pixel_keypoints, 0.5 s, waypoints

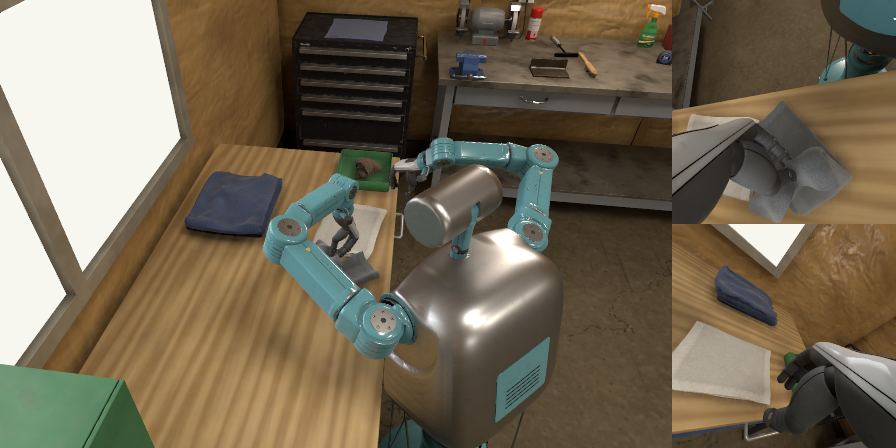R 209 -112 1646, -7 73 68, -70 -52 48, 39, tips 15 20 124, 21 74 125, 4 74 125. L -6 88 1521, -53 80 28, -68 -21 -70, 2, tips 14 -41 123, 19 -58 125, 5 -57 124. Base. Camera 1979, 1 -77 -64

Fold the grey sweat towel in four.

R570402500569453501558441499t500500500i500500500m500500500 L536501532509544524512546520t506466481i500523489m500510495 B500500500
